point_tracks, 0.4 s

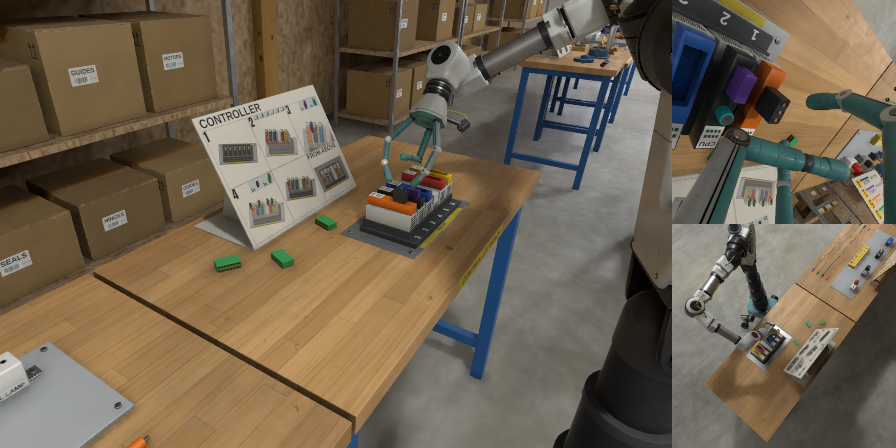R 148 -90 1020, -36 93 -11, -42 -27 -87, 64, tips 0 53 154, 27 15 199, -27 16 199. Base. Camera 1398, 2 -88 -48
0: (421.5, 131.7, 1.033)
1: (408.4, 188.1, 1.057)
2: (397.0, 174.8, 0.983)
3: (0.000, 0.053, 0.154)
4: (0.027, 0.015, 0.199)
5: (-0.027, 0.016, 0.199)
base: (0.000, 0.000, 0.000)

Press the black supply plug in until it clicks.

0: (412.0, 121.6, 0.977)
1: (410.7, 175.2, 1.049)
2: (394.3, 180.3, 0.980)
5: (-0.028, 0.015, 0.199)
